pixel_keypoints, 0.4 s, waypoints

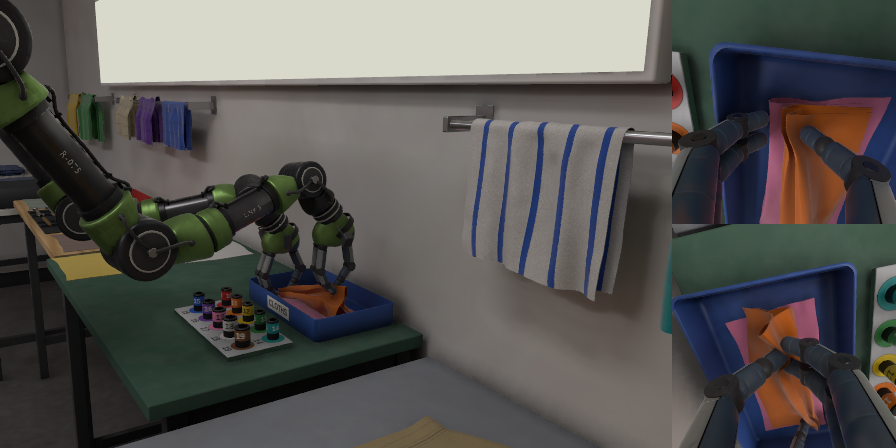R -6 127 1298, -1 98 21, -89 8 -44, 0, tips 0 -5 146, 12 5 147, -12 5 147. L -126 147 1441, -1 98 21, 84 -11 53, 30, tips 0 24 146, 12 -23 147, -12 -23 147. Base. Camera 487, 0 -98 -21

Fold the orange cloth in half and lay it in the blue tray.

R500492503505574505494577502t500526484i500478488m500478488 L444518500455591501434596499t500500500i500499500m500501500 B500500500
